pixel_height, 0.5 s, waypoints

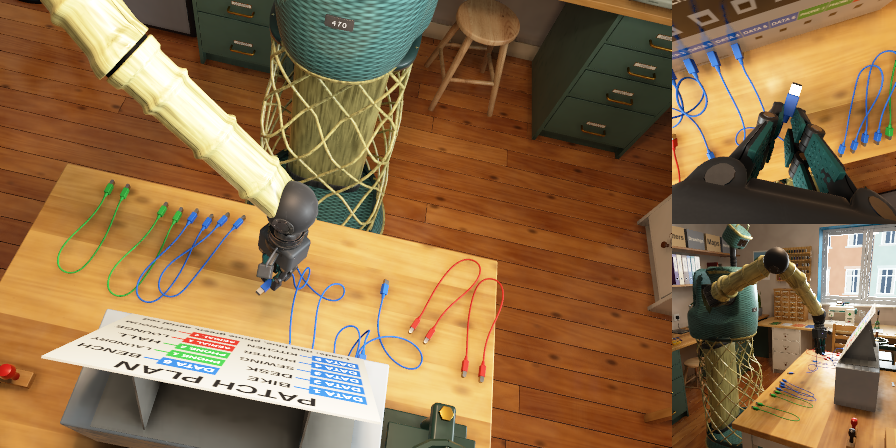R -3 961 427, -8 99 -7, -74 -1 67, 13. Base. Camera 1146, 10 86 49, 99 -12 0

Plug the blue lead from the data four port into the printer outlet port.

R336304185500445499494
